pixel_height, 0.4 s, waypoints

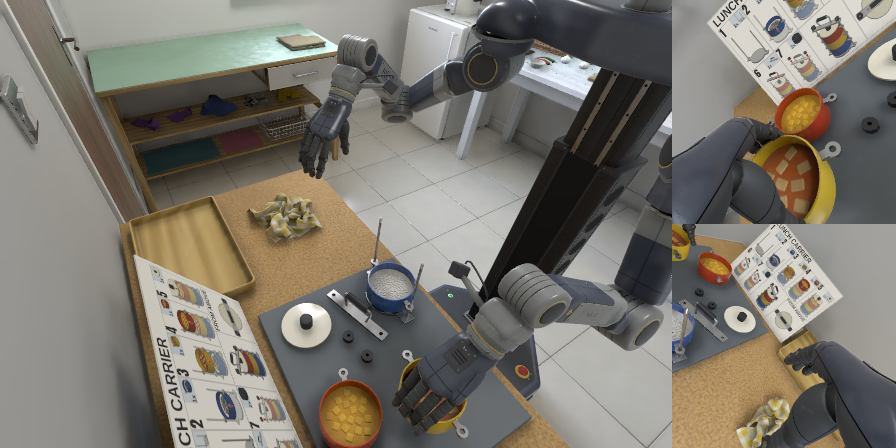R -1 459 696, 0 100 0, -57 0 -82, 96, tips 15 -12 123, 21 106 124, 4 106 125, -13 107 122, -28 104 102. L 168 604 239, -3 100 -2, 87 4 48, 96, tips 15 14 122, 22 -107 124, 3 -102 127, -15 -98 123, -33 -115 95. Base. Camera 707, 1 69 72, 100 -2 0

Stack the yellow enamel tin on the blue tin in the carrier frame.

R331160248 L427336180500501501491t496476503i499509503m501517500r502512501l500501501
